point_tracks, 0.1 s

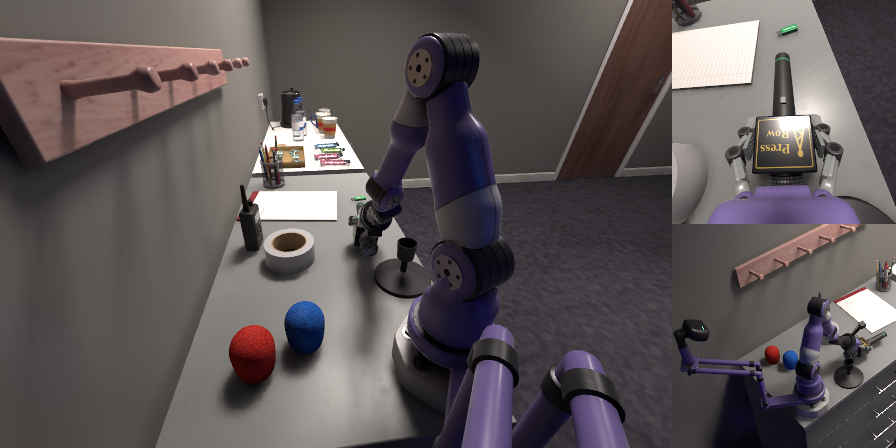R 75 -3 721, -8 11 99, 100 6 7, 58. Camera 430, 0 -86 -52
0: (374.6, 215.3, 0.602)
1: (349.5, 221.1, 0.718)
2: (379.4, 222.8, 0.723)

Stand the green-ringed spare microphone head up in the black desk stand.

0: (373.0, 204.5, 0.584)
1: (353.0, 209.1, 0.704)
2: (378.3, 218.9, 0.702)
